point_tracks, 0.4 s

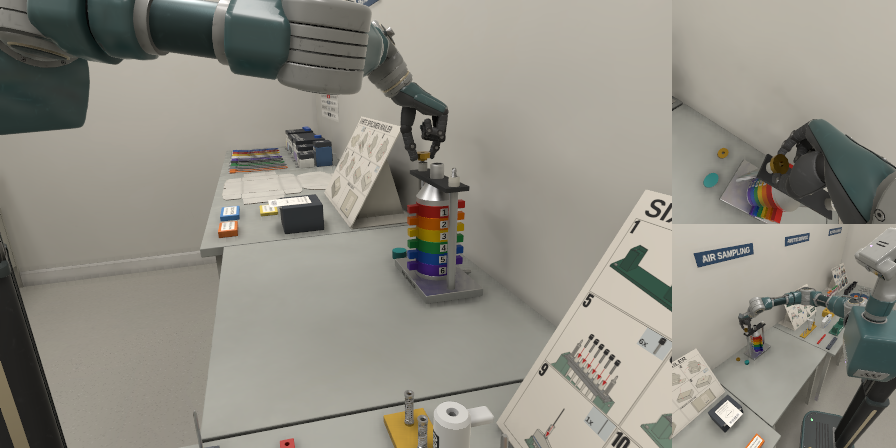R 172 -140 863, 5 95 31, 98 -11 16, 13, tips 12 27 125, 19 64 125, 6 45 69, -10 42 62, -22 41 56. Base. Camera 388, -5 -95 -31
0: (423.0, 88.0, 0.827)
1: (414.7, 152.4, 0.861)
2: (430.4, 151.0, 0.866)
3: (0.012, 0.027, 0.125)
4: (0.019, 0.064, 0.125)
5: (0.006, 0.045, 0.069)
6: (-0.010, 0.042, 0.062)
7: (-0.022, 0.041, 0.056)
base: (0.000, 0.000, 0.000)

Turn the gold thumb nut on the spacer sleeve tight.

0: (422.9, 88.0, 0.827)
1: (413.8, 152.3, 0.861)
2: (431.0, 150.9, 0.867)
3: (0.018, 0.024, 0.124)
4: (0.015, 0.069, 0.125)
